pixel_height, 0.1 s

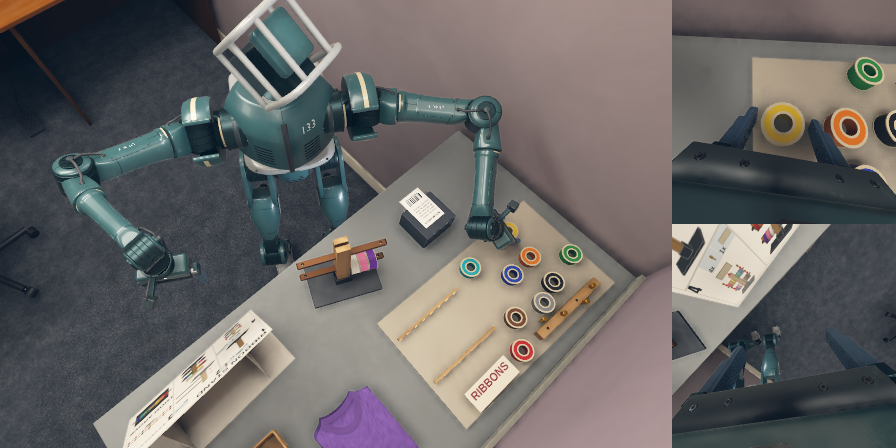R -397 1052 320, 0 100 0, -98 0 -19, 110. L 498 1235 534, 63 72 28, 41 0 -91, 71. Base. Camera 1274, -1 91 41, 100 1 0

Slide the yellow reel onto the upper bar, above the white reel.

R178282222 L506230030 B500500500
